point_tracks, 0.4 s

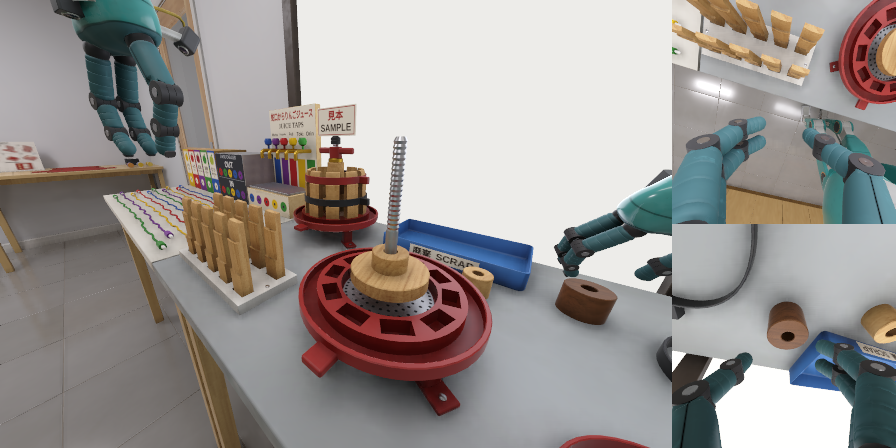R 390 62 321, 13 69 71, -96 -10 27, 69, tips 0 -44 146, 12 43 147, -12 42 146. L -211 -93 255, 0 94 34, 89 15 -43, 40, tips 0 29 145, 12 -28 146, -12 -28 146. Base. Head 27 20. Camera 253, 0 -94 -34
0: (690.1, 202.4, 0.236)
1: (648.7, 271.0, 0.309)
2: (568.4, 261.4, 0.333)
3: (0.000, -0.044, 0.146)
4: (0.012, 0.043, 0.147)
5: (-0.012, 0.042, 0.146)
10: (113.0, 6.8, 0.214)
11: (163.8, 140.7, 0.242)
12: (135.7, 140.9, 0.267)
13: (0.000, 0.029, 0.145)
14: (0.012, -0.028, 0.146)
15: (-0.012, -0.028, 0.146)
base: (0.000, 0.000, 0.000)
head: (0.470, 0.346)

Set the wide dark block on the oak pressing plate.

0: (670.3, 224.9, 0.248)
1: (635.0, 285.9, 0.321)
2: (558.0, 275.5, 0.345)
5: (-0.012, 0.043, 0.146)
10: (113.0, 6.8, 0.214)
11: (163.8, 140.7, 0.242)
12: (135.5, 140.9, 0.267)
